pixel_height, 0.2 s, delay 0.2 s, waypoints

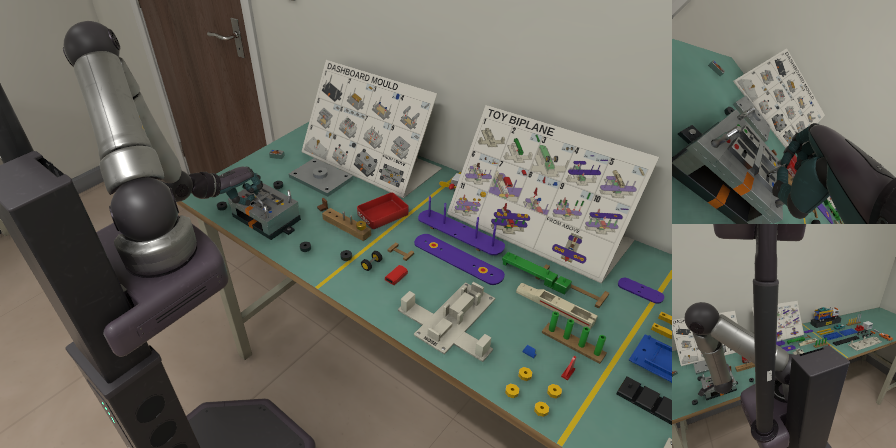R -274 839 1173, 52 85 12, 55 -44 71, 0, tips 19 36 106, 19 53 108, 7 44 66, -10 42 58, -22 41 53. Base. Camera 941, -5 63 78, 100 8 0

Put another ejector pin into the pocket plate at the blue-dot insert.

R256197100499501501501t501503499i500497498m500500500r500500500l501500500 B500500500
